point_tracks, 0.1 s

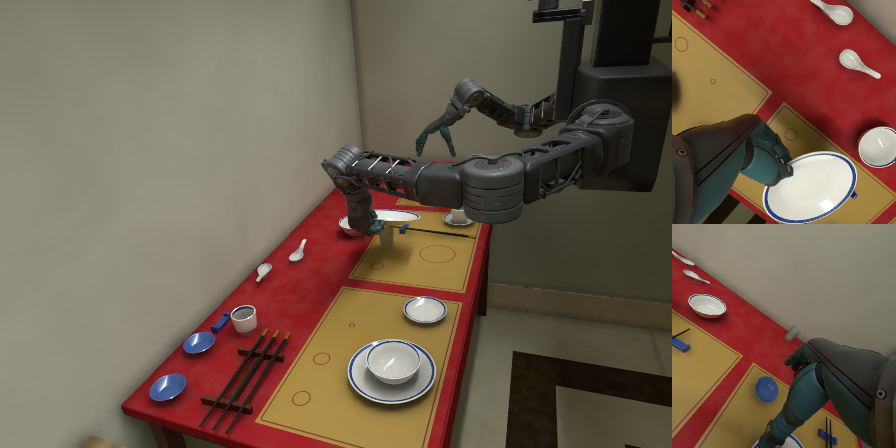R 343 -243 1553, 11 89 44, -92 -8 38, 96, tips 15 -12 123, 21 106 124, 4 106 125, -13 107 122. L 99 -14 1192, 57 10 82, 21 -98 -3, 0, tips 17 -43 124, 21 -55 125, 4 -56 124, -13 -52 120. Base. Camera 1435, -11 -89 -44
0: (434.6, 117.1, 1.501)
1: (452.3, 152.2, 1.531)
2: (418.3, 151.7, 1.575)
3: (0.015, -0.012, 0.123)
4: (0.021, 0.106, 0.124)
5: (0.004, 0.106, 0.125)
6: (-0.013, 0.107, 0.122)
10: (347.9, 212.2, 1.094)
11: (373.6, 213.8, 1.191)
12: (372.0, 221.3, 1.192)
13: (0.017, -0.043, 0.124)
14: (0.021, -0.055, 0.125)
15: (0.004, -0.056, 0.124)
16: (-0.013, -0.052, 0.120)
base: (0.000, 0.000, 0.000)

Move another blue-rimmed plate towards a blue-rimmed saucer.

0: (434.6, 117.1, 1.501)
1: (452.3, 152.3, 1.531)
2: (418.2, 151.7, 1.575)
10: (364.8, 214.8, 1.105)
11: (392.8, 216.8, 1.195)
12: (390.9, 224.1, 1.196)
13: (0.020, -0.076, 0.105)
14: (0.020, -0.036, 0.116)
15: (0.005, -0.051, 0.121)
16: (-0.013, -0.051, 0.120)
base: (0.000, 0.000, -0.001)
